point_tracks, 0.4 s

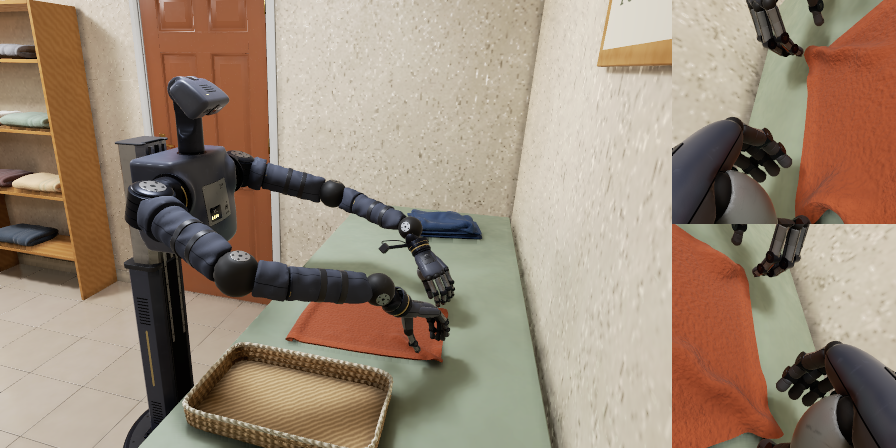R 221 289 1124, 28 93 23, 77 -36 53, 47, tips 15 16 124, 21 78 125, 4 78 125, -13 78 121, -27 80 109. L 290 218 1335, 28 93 23, -21 -17 96, 47, tips 15 -16 125, 21 -78 126, 4 -78 125, -13 -78 122, -27 -80 109. Base. Camera 691, 2 -94 -33
0: (412.8, 296.4, 1.097)
1: (415.4, 346.7, 1.107)
2: (433.5, 333.2, 1.142)
3: (0.015, 0.016, 0.124)
4: (0.021, 0.078, 0.125)
5: (0.004, 0.078, 0.125)
6: (-0.013, 0.078, 0.121)
7: (-0.027, 0.080, 0.109)
10: (424.2, 259.8, 1.308)
11: (429.1, 293.6, 1.367)
12: (438.7, 301.0, 1.302)
13: (0.015, -0.016, 0.125)
14: (0.021, -0.078, 0.126)
15: (0.004, -0.078, 0.125)
16: (-0.013, -0.078, 0.122)
17: (-0.027, -0.080, 0.109)
base: (0.000, 0.000, 0.000)

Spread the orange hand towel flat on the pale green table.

0: (413.3, 285.8, 1.087)
1: (414.0, 336.8, 1.097)
2: (431.8, 324.0, 1.134)
3: (0.015, 0.015, 0.124)
5: (0.004, 0.079, 0.125)
7: (-0.028, 0.080, 0.110)
10: (424.5, 250.8, 1.301)
11: (427.5, 285.1, 1.362)
12: (437.2, 292.7, 1.298)
14: (0.021, -0.078, 0.125)
